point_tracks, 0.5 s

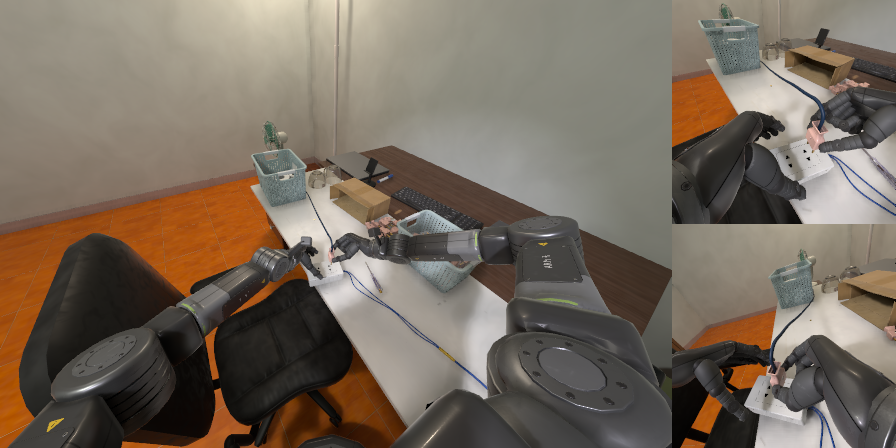R -7 104 748, -80 56 23, -24 -65 72, 12, tips 15 29 124, 15 67 125, 6 45 63, -10 43 56, -22 42 51. L -65 131 747, 57 54 62, 24 61 -75, 91, tips 15 6 124, 21 -100 125, 4 -100 125, -12 -101 122, -28 -100 105. Camera 645, 2 -78 -63
0: (362.6, 234.8, 0.720)
1: (334.0, 257.9, 0.736)
2: (331.8, 250.8, 0.759)
3: (0.015, 0.029, 0.124)
4: (0.015, 0.067, 0.125)
5: (0.006, 0.045, 0.063)
6: (-0.010, 0.043, 0.056)
7: (-0.022, 0.042, 0.051)
10: (290.6, 245.0, 0.672)
11: (318.5, 275.6, 0.705)
12: (312.8, 250.6, 0.789)
13: (0.015, 0.006, 0.124)
14: (0.021, -0.100, 0.125)
15: (0.004, -0.100, 0.125)
16: (-0.012, -0.101, 0.122)
17: (-0.028, -0.100, 0.105)

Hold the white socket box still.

0: (362.2, 234.9, 0.718)
1: (333.1, 256.7, 0.739)
2: (331.7, 252.2, 0.753)
3: (0.019, 0.068, 0.105)
4: (0.023, 0.025, 0.103)
5: (0.006, 0.044, 0.063)
6: (-0.010, 0.042, 0.056)
7: (-0.021, 0.041, 0.051)
10: (290.2, 244.7, 0.671)
11: (318.2, 275.3, 0.704)
12: (312.5, 250.4, 0.787)
16: (-0.012, -0.100, 0.122)
